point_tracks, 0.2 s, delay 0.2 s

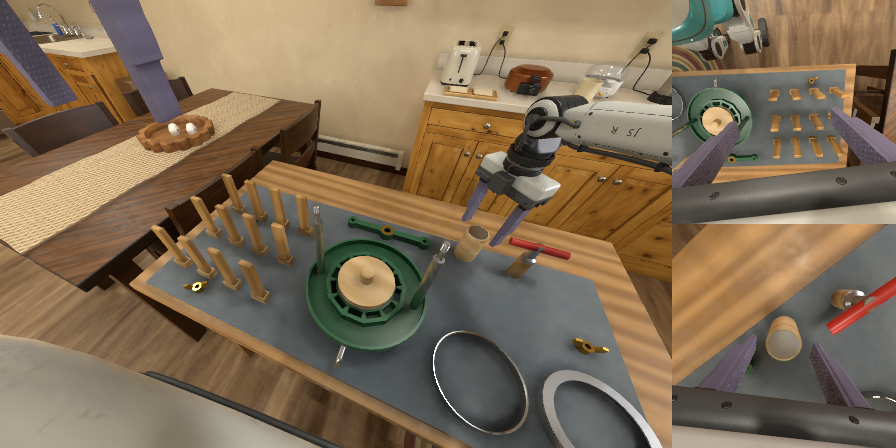R 349 10 558, 0 70 72, 37 67 -65, 76. L -222 -122 224, 0 70 72, -96 -21 20, 128. Base. Head 17 46. Camera 520, 0 -70 -72
0: (507.1, 186.5, 0.472)
1: (465.7, 214.1, 0.589)
2: (496.9, 241.4, 0.527)
10: (-39.6, -124.0, 0.138)
11: (50.2, 88.8, 0.239)
12: (166.3, 104.1, 0.209)
base: (0.000, 0.000, 0.000)
head: (0.299, 0.800)

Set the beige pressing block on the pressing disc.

0: (498.4, 199.4, 0.496)
1: (460.3, 223.4, 0.613)
2: (489.5, 250.5, 0.551)
10: (-39.8, -124.2, 0.138)
11: (50.1, 88.8, 0.239)
12: (166.3, 104.0, 0.209)
